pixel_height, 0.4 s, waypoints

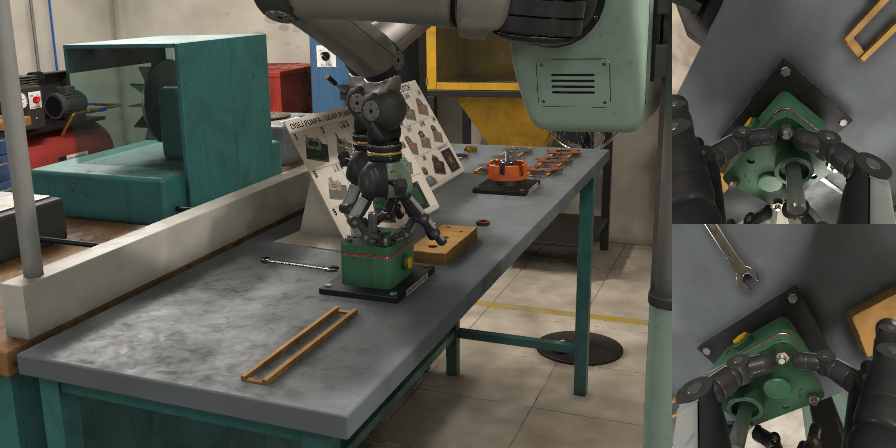R 51 418 1596, 0 100 0, 80 0 61, 15, tips 0 -18 129, 23 91 139, 0 14 130, -23 87 141. L 71 418 1476, -1 100 0, -98 -1 -18, 14, tips 0 18 129, 23 -93 137, 0 -14 130, -23 -90 139. Base. Camera 511, -1 25 97, 100 4 0

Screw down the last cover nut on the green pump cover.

R370225093500445501487t500505498i500512491m500495498r500514490 L385242092500446501486t500493497i500496496m500509496r500492495
